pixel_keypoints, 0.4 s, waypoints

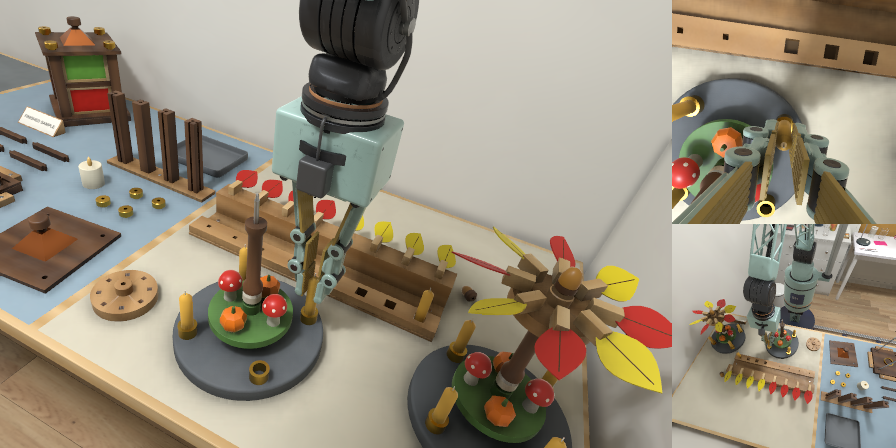R -29 77 599, -15 80 57, 90 36 -26, 15. Camera 512, 15 -80 -58

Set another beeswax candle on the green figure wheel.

R488490516468588513486601516
